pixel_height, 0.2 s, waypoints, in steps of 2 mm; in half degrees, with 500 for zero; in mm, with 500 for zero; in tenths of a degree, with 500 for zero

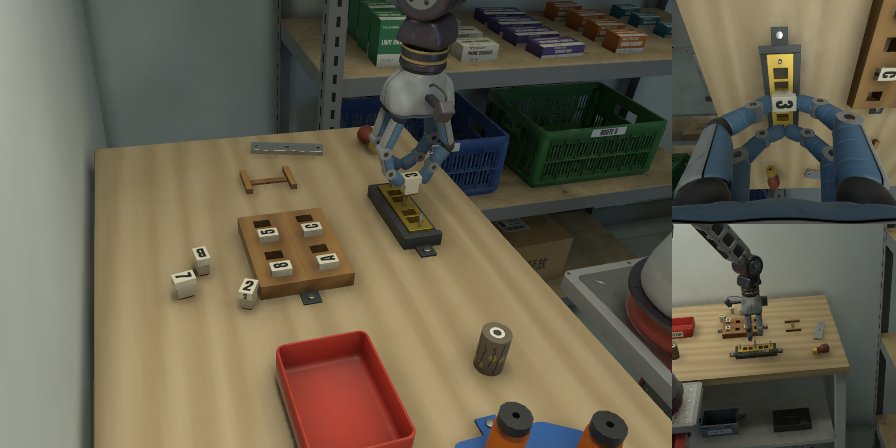R 125 415 750, -1 100 0, -95 0 -30, 21, tips 18 -18 146, 18 19 146, -18 7 142, -18 -6 142. Base. Camera 1299, 4 57 82, 100 -6 0

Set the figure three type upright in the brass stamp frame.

R406181431500499499486t500511496i500484494m500496498r500503499 B500500500
